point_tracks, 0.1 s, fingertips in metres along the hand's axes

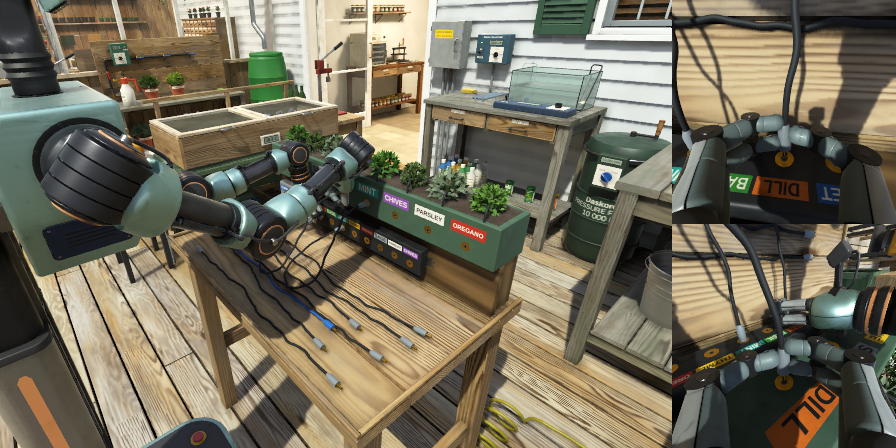R -14 -81 1136, -26 40 88, -52 -83 22, 5, tips 0 -13 130, 12 8 131, -12 10 131. L -77 -8 1265, 20 86 47, -60 -27 75, 5, tips 0 13 130, 12 -8 131, -12 -10 132. Base. Camera 629, -3 -88 -47
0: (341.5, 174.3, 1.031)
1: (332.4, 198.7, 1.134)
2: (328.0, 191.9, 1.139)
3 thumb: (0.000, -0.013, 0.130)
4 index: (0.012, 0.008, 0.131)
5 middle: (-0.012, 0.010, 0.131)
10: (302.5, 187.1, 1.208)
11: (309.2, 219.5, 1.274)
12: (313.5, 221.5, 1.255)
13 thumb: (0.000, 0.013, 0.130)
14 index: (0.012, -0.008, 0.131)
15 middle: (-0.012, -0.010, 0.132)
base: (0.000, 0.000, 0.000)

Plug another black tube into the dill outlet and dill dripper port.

0: (344.4, 173.4, 1.037)
1: (334.7, 197.2, 1.140)
2: (331.1, 191.7, 1.144)
3 thumb: (0.000, 0.005, 0.117)
4 index: (0.012, -0.008, 0.121)
5 middle: (-0.012, -0.006, 0.121)
10: (305.3, 186.3, 1.214)
11: (312.1, 218.9, 1.278)
12: (315.6, 220.5, 1.263)
13 thumb: (0.000, -0.006, 0.117)
14 index: (0.012, 0.007, 0.122)
15 middle: (-0.012, 0.007, 0.121)
